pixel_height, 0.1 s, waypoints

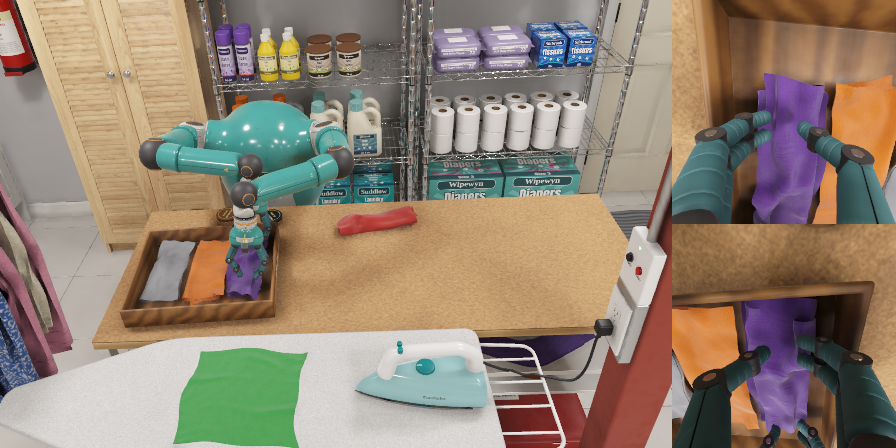R -306 1047 1418, -9 99 -7, 100 9 2, 28, tips 0 -24 146, 12 22 147, -12 22 146. L -302 1048 1255, -7 99 -16, -100 -8 -3, 28, tips 0 23 146, 12 -22 146, -12 -22 147. Base. Camera 1102, -3 58 81, 100 5 0

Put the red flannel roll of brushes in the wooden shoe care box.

R252231074500500500506t500497500i500504500m500504500 L246266072500500501505t500503500i500497500m500497500 B500501500
